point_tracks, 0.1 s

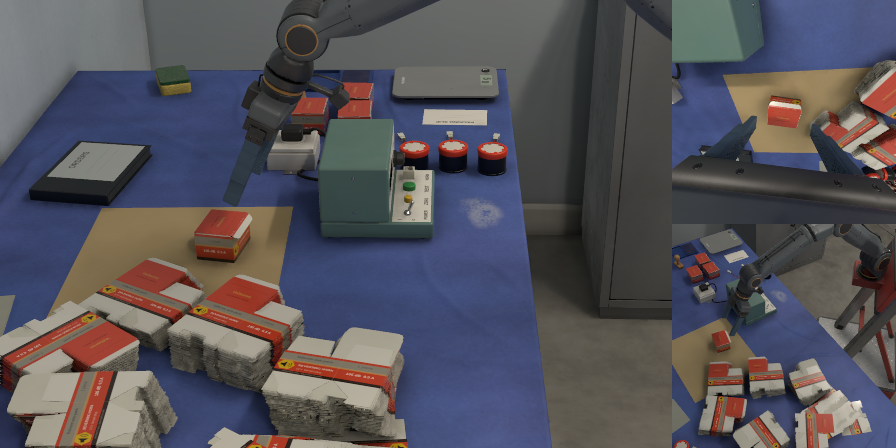R -142 -68 1737, -36 77 53, -25 47 -85, 100. Camera 896, -4 -88 -48
0: (269.0, 116.2, 1.673)
1: (255.5, 163.1, 1.788)
2: (230.6, 196.7, 1.686)

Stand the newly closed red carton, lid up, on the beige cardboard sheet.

done
